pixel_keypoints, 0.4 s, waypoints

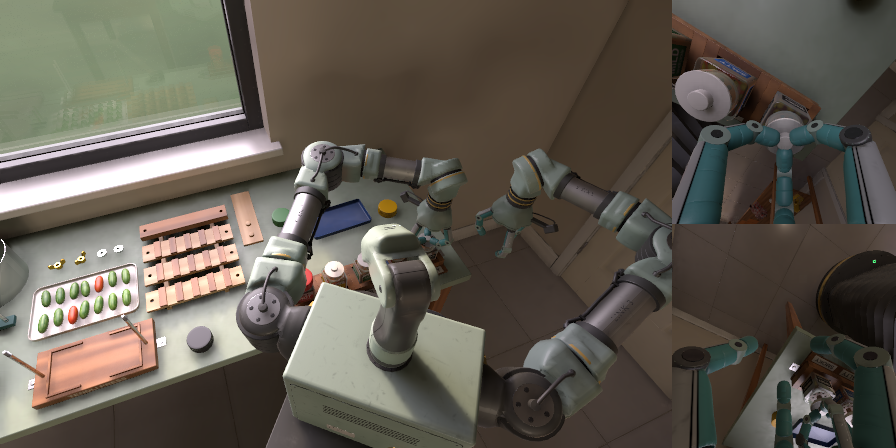R 416 41 1005, -1 65 76, -94 26 -23, 66, tips 0 -41 143, 35 21 143, -36 20 143. L 248 45 1063, 0 64 77, 14 -76 63, 13, tips 0 15 131, 12 -7 131, -12 -7 131. Base. Camera 929, 1 -65 -76

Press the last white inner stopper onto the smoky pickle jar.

R676476501674515502644529500t500501500i500500500m500500500 L597485514588524509588533516t500496498i493503497m505504497 B500500500
